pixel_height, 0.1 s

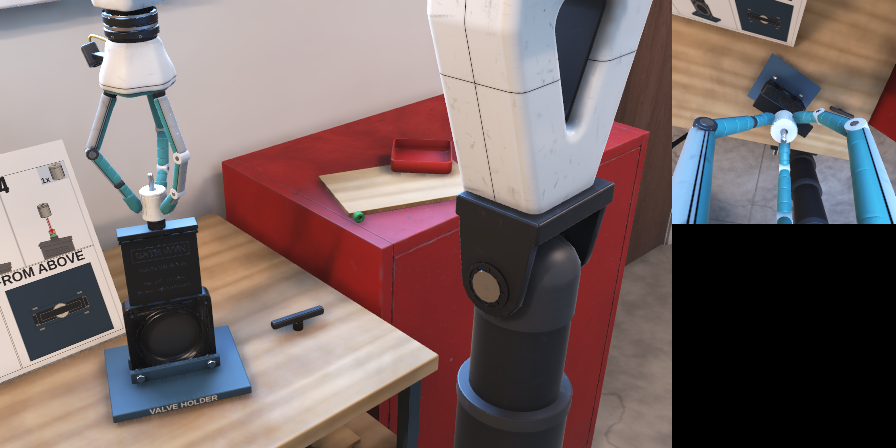R -227 423 875, 0 100 0, 92 0 39, 26, tips 0 -20 199, 17 9 199, -16 10 199. Camera 691, 0 46 89, 100 1 0

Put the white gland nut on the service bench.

R153198271500499500485t500510497i484492494m514490494
